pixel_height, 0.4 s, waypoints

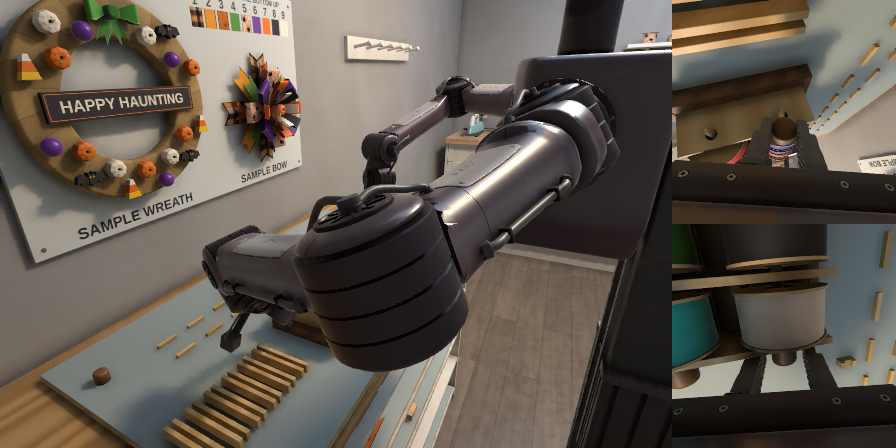R 57 447 944, -21 97 12, -85 -24 47, 38. L -114 415 629, 15 66 73, -81 -34 47, 24. Base. Camera 527, -1 37 93, 100 3 0

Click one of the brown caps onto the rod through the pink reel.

R362246079 L284304112500500500476 B500500500
